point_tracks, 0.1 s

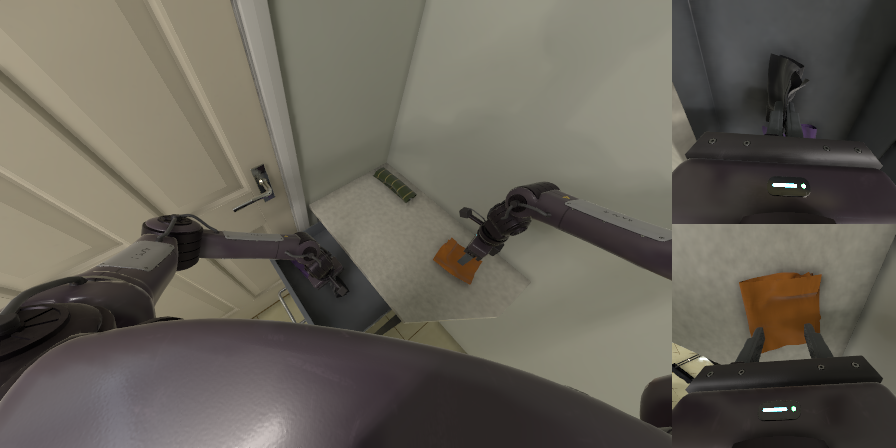R 427 100 728, 0 53 84, 70 -60 38, 57. L -17 204 828, 16 43 89, -79 60 -14, 3. Base. Head 9 57. Camera 1530, 0 -54 -84
0: (487.5, 235.6, 0.627)
1: (460.5, 261.5, 0.714)
2: (472.0, 246.0, 0.743)
10: (323.7, 270.4, 0.721)
11: (328.0, 280.2, 0.826)
12: (333.0, 276.2, 0.830)
base: (0.000, 0.000, 0.000)
head: (0.152, 0.998)

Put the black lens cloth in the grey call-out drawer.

0: (487.6, 235.6, 0.627)
1: (460.5, 261.5, 0.714)
2: (472.0, 246.0, 0.743)
10: (323.0, 272.3, 0.727)
11: (327.0, 281.9, 0.832)
12: (331.4, 278.4, 0.835)
